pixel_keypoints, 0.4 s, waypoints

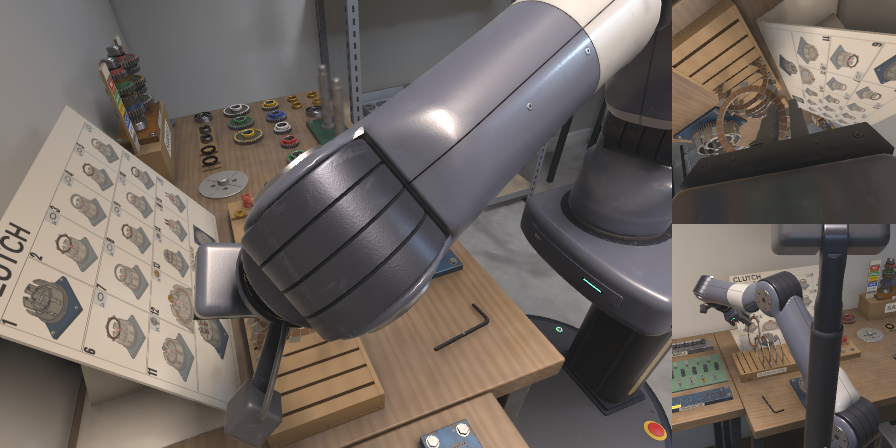R -79 70 374, -37 28 89, -93 -4 -37, 17. Base. Camera 1344, -8 -78 -63

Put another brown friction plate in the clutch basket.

R437363486433515443411516463 B500500500
